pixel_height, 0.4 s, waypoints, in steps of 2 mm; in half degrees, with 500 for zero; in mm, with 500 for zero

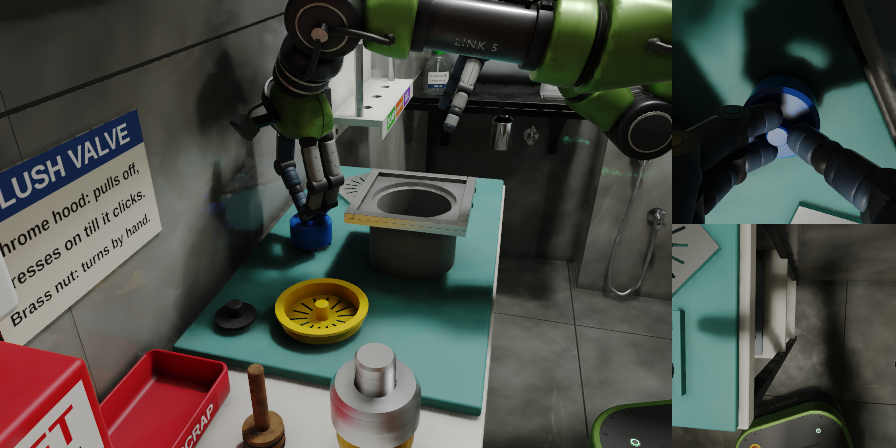R 173 254 838, -34 94 -2, 18 9 98, 126, tips 0 -75 146, 12 74 147, -12 74 147. L -43 286 587, 3 100 -4, -62 5 79, 3, tips 0 10 145, 12 -9 146, -12 -10 147. Camera 1199, -2 47 88, 100 3 0

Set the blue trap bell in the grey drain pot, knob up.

R450111472 L320130503507500529497t500495498i500504498m500505498
